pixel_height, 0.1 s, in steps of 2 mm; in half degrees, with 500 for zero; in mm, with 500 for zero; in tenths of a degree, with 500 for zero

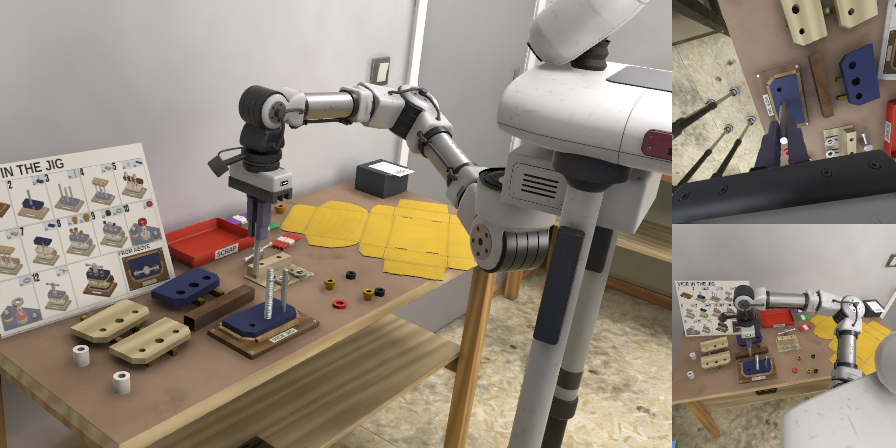R -95 516 1232, 0 100 1, -77 0 64, 10. Base. Camera 1547, 3 37 93, 100 -9 0

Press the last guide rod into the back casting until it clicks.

R254258491500500500490
